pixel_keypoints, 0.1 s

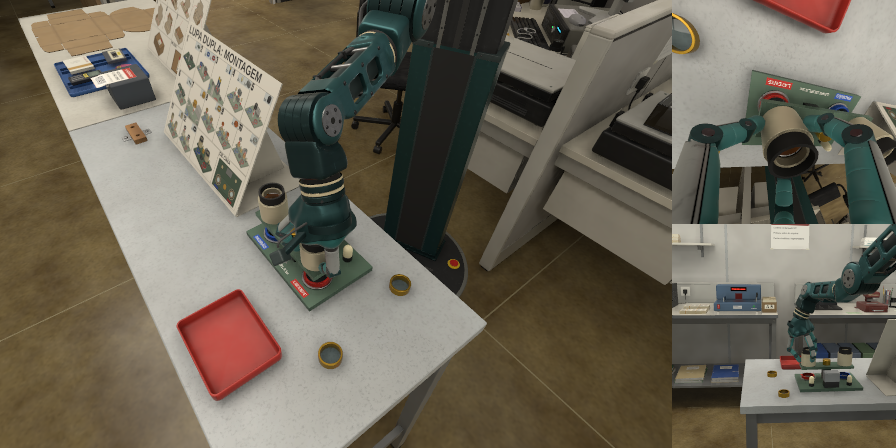R -32 42 632, -12 48 87, -37 -83 41, 50, tips 0 -34 152, 30 17 152, -28 16 152. Base. Camera 588, 1 -69 -73

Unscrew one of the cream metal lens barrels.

R494475510491551512469517488t500513496i483490494m516491494 B500500500
